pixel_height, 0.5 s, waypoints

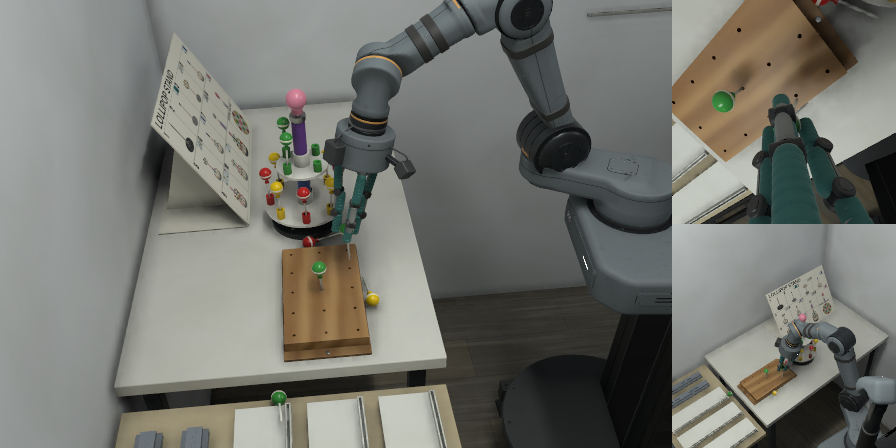R -16 785 950, -20 97 -14, -10 12 99, 24. Base. Camera 906, -3 63 78, 100 4 0

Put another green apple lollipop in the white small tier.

R335130231496497507492 B500500500
